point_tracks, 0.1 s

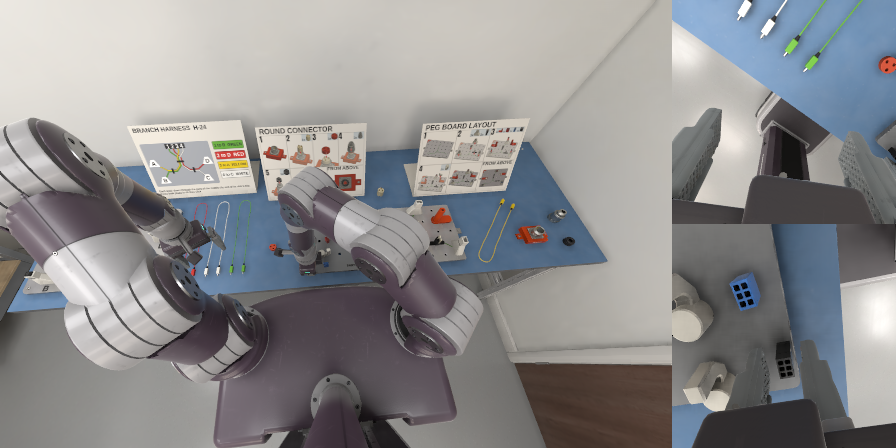R -92 160 878, 1 49 87, 9 87 -49, 27. L -376 84 694, 0 49 87, 85 -46 26, 94. Base. Camera 874, 0 -49 -87
0: (305.7, 255.2, 0.773)
1: (309.2, 261.4, 0.890)
2: (309.7, 273.9, 0.867)
10: (179.4, 233.7, 0.590)
11: (222.2, 243.0, 0.709)
12: (182.5, 262.8, 0.680)
base: (0.000, 0.000, 0.000)

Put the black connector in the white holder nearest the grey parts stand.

0: (305.7, 255.2, 0.773)
1: (309.3, 264.9, 0.883)
2: (309.5, 270.3, 0.873)
10: (179.4, 233.7, 0.590)
11: (222.3, 243.0, 0.709)
12: (182.6, 262.8, 0.680)
